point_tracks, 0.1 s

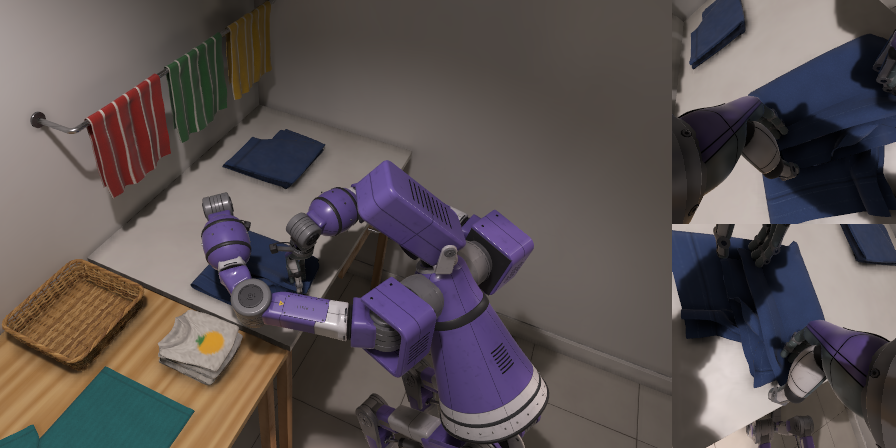R -111 169 1506, 7 94 34, -27 -31 91, 54, tips 15 12 124, 21 82 125, 4 81 126, -13 82 122. L -298 103 1552, -14 92 37, -19 34 -92, 52, tips 15 -13 125, 21 -80 126, 4 -80 126, -13 -81 122. Base. Camera 2032, 5 -72 -69
0: (291.4, 243.6, 1.466)
1: (298.4, 288.5, 1.473)
2: (292.9, 277.7, 1.540)
3: (0.015, 0.012, 0.124)
4: (0.021, 0.082, 0.125)
5: (0.004, 0.081, 0.126)
6: (-0.013, 0.082, 0.122)
10: (235.1, 220.4, 1.508)
11: (227.8, 263.5, 1.519)
12: (236.8, 253.5, 1.585)
13: (0.015, -0.013, 0.125)
14: (0.021, -0.080, 0.126)
15: (0.004, -0.080, 0.126)
16: (-0.013, -0.081, 0.122)
base: (0.000, 0.000, 0.000)

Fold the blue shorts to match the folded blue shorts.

0: (289.0, 246.0, 1.460)
1: (296.5, 291.3, 1.465)
2: (290.7, 280.2, 1.534)
3: (0.015, 0.011, 0.124)
5: (0.004, 0.082, 0.126)
6: (-0.013, 0.083, 0.122)
10: (232.2, 223.5, 1.499)
11: (224.6, 267.3, 1.508)
12: (234.4, 256.4, 1.578)
13: (0.015, -0.011, 0.125)
14: (0.021, -0.083, 0.126)
15: (0.004, -0.082, 0.126)
16: (-0.013, -0.083, 0.122)
